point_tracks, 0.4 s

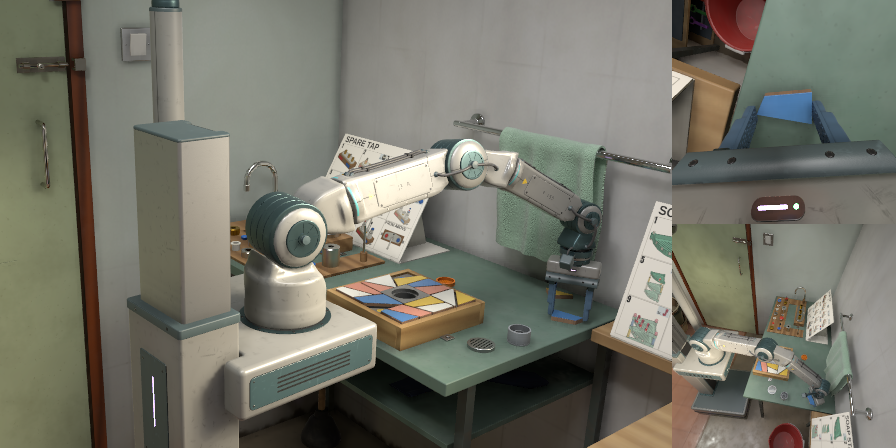R 520 196 1787, -3 96 29, -91 -15 38, 65. Base. Camera 717, 3 -96 -29
0: (573.8, 260.1, 1.752)
1: (587.1, 314.3, 1.771)
2: (548.2, 307.2, 1.803)
base: (0.000, 0.000, 0.000)

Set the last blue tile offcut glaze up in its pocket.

0: (555.0, 245.7, 1.755)
1: (566.7, 301.2, 1.767)
2: (531.9, 291.9, 1.814)
